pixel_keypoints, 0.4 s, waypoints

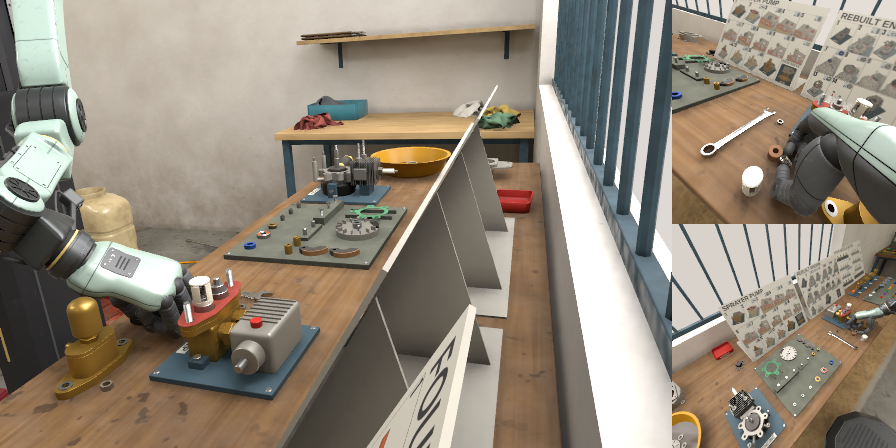R -232 142 767, 13 75 65, 99 -5 -15, 7, tips 22 38 128, 24 75 131, 8 53 89, -13 48 80. Base. Camera 363, -7 -95 -32

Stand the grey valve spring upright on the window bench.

R304559501329646501348648496t499497501i500501500m500500500r500500500 B500500500
